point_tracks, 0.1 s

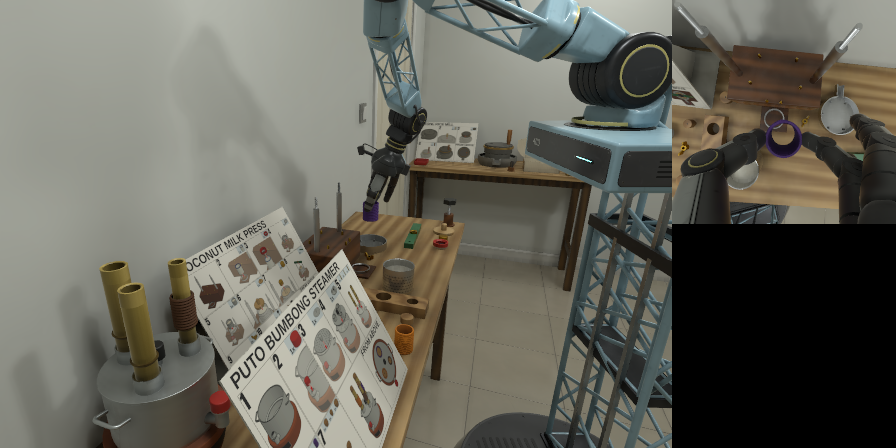R 113 -70 1294, -32 84 44, 32 -33 89, 44, tips 0 -35 175, 30 94 176, 0 32 177, -30 95 176. Base. Camera 605, -1 -94 -34
0: (385.7, 165.8, 1.242)
1: (368.6, 203.5, 1.266)
2: (373.6, 197.6, 1.322)
3: (0.000, -0.035, 0.175)
4: (0.030, 0.094, 0.176)
5: (0.000, 0.032, 0.177)
6: (-0.030, 0.095, 0.176)
base: (0.000, 0.000, 0.000)

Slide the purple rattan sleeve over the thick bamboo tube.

0: (377.9, 164.3, 1.193)
1: (360.8, 202.8, 1.222)
2: (364.9, 198.2, 1.266)
3: (0.000, -0.022, 0.172)
4: (0.030, 0.095, 0.176)
5: (0.000, 0.012, 0.172)
6: (-0.030, 0.096, 0.176)
